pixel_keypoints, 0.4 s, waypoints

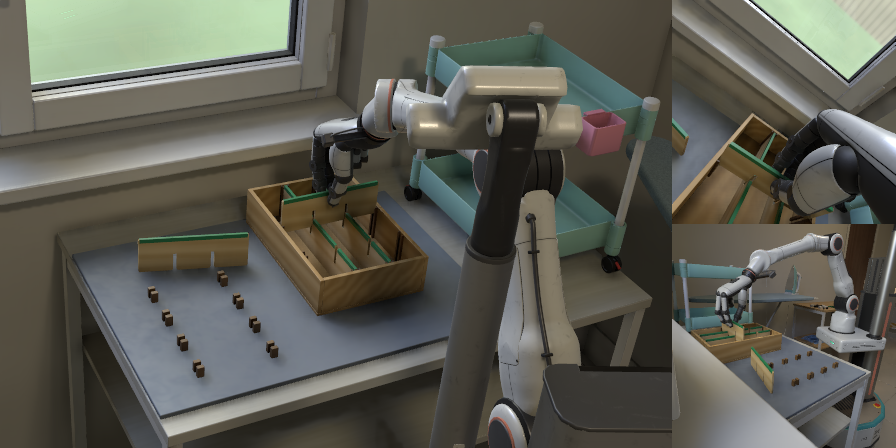R -10 -56 2057, -11 81 58, -45 -56 69, 0, tips 21 55 176, 33 76 178, 9 77 177, -14 60 80, -31 60 73. Base. Camera 1945, 9 -83 -54

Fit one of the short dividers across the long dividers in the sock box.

R502382505495469505491461505t501516495i499492497m500492496r500500500l501499501 B500500500
